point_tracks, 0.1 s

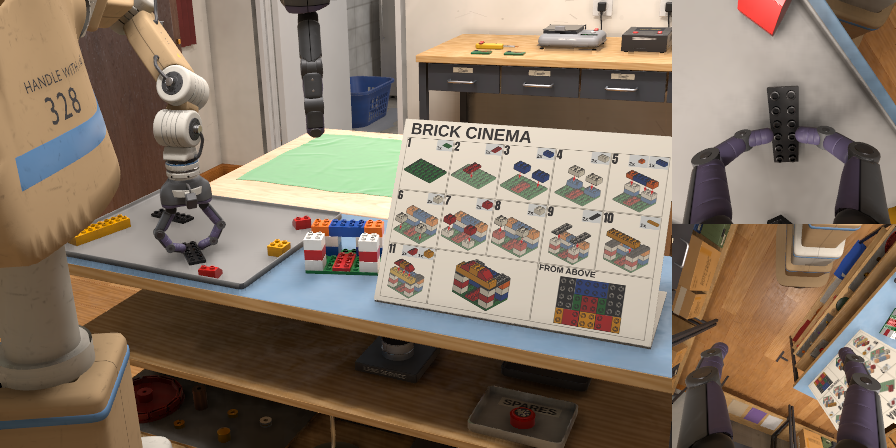R -23 -120 838, 5 93 35, -6 -35 93, 126, tips 0 -74 146, 0 74 147. L -267 51 1544, 5 93 36, -94 16 -30, 22, tips 0 20 130, 0 -19 130. Base. Camera 594, -5 -93 -36
0: (304.4, -19.5, 0.795)
1: (314.1, 120.9, 0.769)
2: (309.7, 89.3, 0.906)
3: (0.000, -0.074, 0.146)
4: (0.000, 0.074, 0.147)
10: (184.5, 189.3, 1.502)
11: (180.5, 252.4, 1.538)
12: (203.0, 248.4, 1.551)
13: (0.000, 0.020, 0.130)
14: (0.000, -0.019, 0.130)
base: (0.000, 0.000, 0.000)

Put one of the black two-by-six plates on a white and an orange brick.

0: (304.1, -19.5, 0.795)
1: (313.9, 121.0, 0.769)
2: (309.5, 89.2, 0.906)
10: (184.5, 190.1, 1.502)
11: (180.5, 253.1, 1.538)
12: (203.2, 249.1, 1.551)
